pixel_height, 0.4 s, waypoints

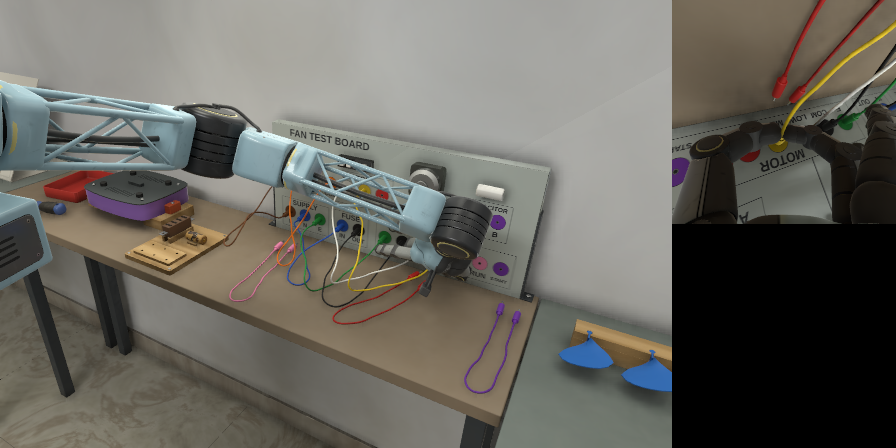R 221 547 901, 3 68 73, -88 -33 34, 0, tips 0 -15 158, 30 111 168, 0 8 159, -30 109 170. Camera 601, 1 45 89, 100 -2 0

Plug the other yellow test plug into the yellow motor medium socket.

R431259054500500500500t500511493i500488507m500485491r500496502
